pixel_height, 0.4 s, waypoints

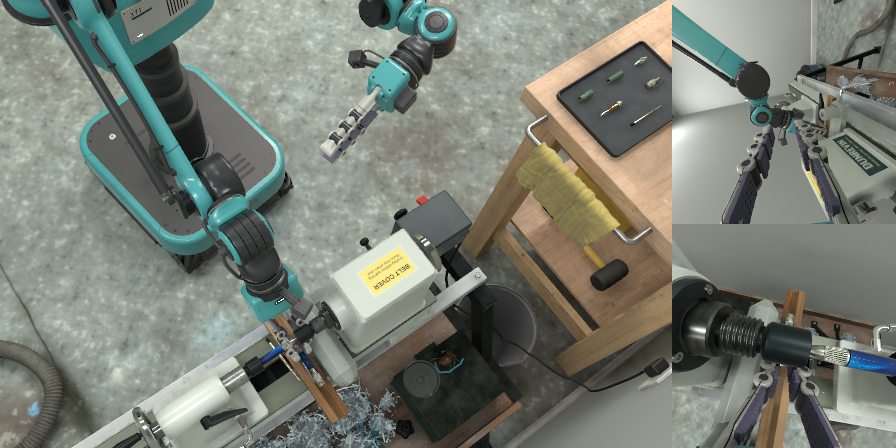R -4 1149 273, 31 84 -44, -82 0 -58, 10. L 48 953 552, -64 26 -72, 14 96 23, 30. Camera 1198, 5 91 40, 100 -5 0

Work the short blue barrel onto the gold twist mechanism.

R298349041500499501490 L333147244
